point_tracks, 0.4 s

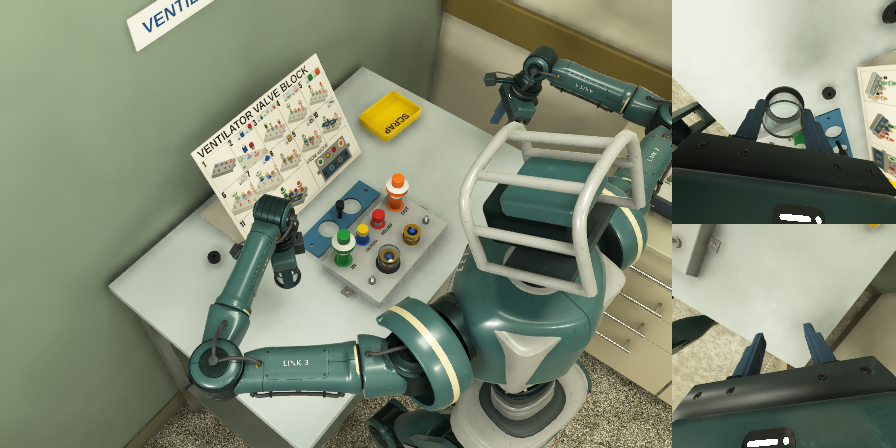R 402 -235 1566, -24 58 78, -10 -82 57, 53. L -104 98 1334, 5 57 82, -20 -80 57, 49. Base. Camera 1299, -1 -58 -82
0: (520.8, 91.9, 1.472)
1: (501.7, 138.8, 1.545)
2: (494.4, 117.0, 1.586)
10: (278.7, 238.5, 1.236)
11: (283.1, 256.2, 1.354)
12: (288.1, 283.9, 1.314)
base: (0.000, 0.000, 0.000)

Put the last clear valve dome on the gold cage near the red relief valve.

10: (323.8, 223.4, 1.230)
11: (331.7, 243.2, 1.346)
12: (331.1, 269.6, 1.309)
